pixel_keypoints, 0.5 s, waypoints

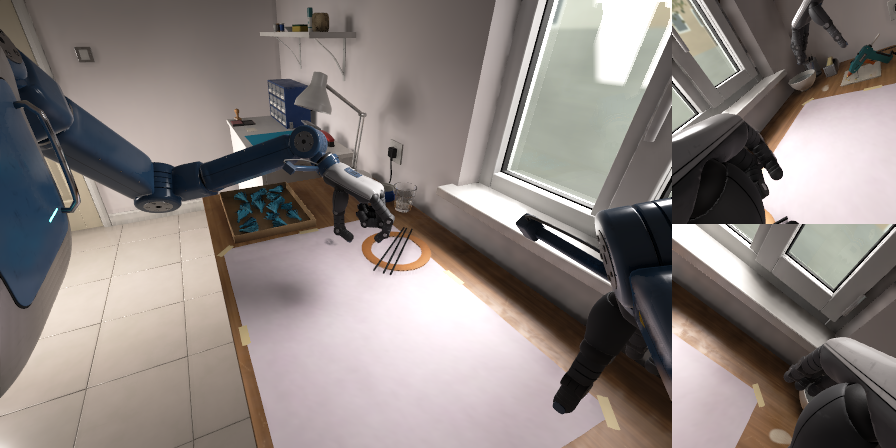R 354 196 428, -1 86 50, 91 -20 36, 136, tips 21 -15 175, 30 148 177, 6 149 178, -18 150 173, -40 147 146. L 69 40 810, 14 95 29, -90 0 45, 34, tips 20 -28 162, 22 -105 163, 9 -61 105, -14 -57 94, -30 -55 85. Camera 566, 0 -86 -50

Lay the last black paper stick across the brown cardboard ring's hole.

R814622500729758500803693500 L512457453509530452527531455t501499499i500500500m500500500r500500500l501500500
